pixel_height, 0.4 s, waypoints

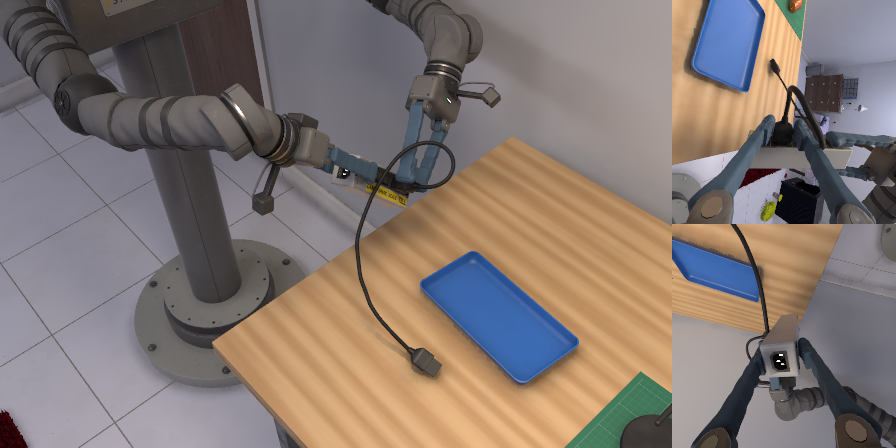R -25 753 853, 58 72 39, -77 32 56, 44. L 70 805 884, -32 53 -78, -47 -81 -35, 29. Camera 986, -5 71 70, 100 7 0

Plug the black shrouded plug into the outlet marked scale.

R355170234498503497490 L405178176503500507471
